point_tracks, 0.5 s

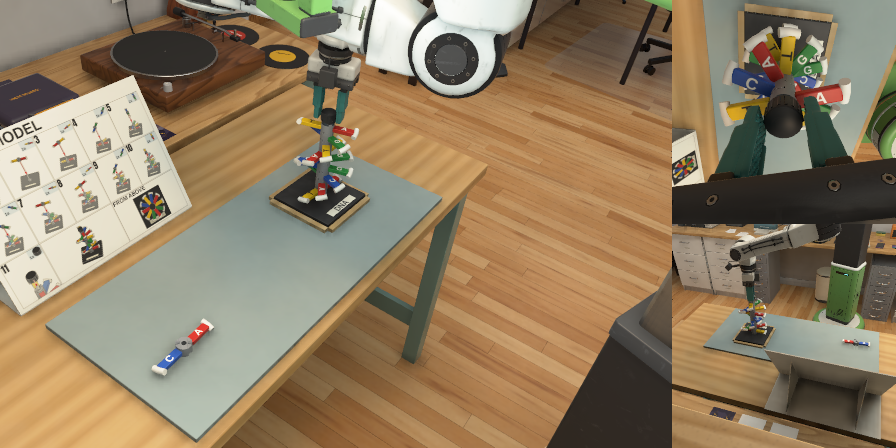R -14 -228 1322, -10 76 64, 95 27 -18, 37. Base. Camera 1683, 10 -77 -63
0: (334.0, 57.9, 1.245)
1: (315.2, 108.7, 1.327)
2: (341.4, 115.4, 1.317)
base: (0.000, 0.000, 0.000)

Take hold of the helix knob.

0: (334.1, 58.2, 1.246)
1: (313.8, 112.4, 1.316)
2: (342.5, 112.2, 1.329)
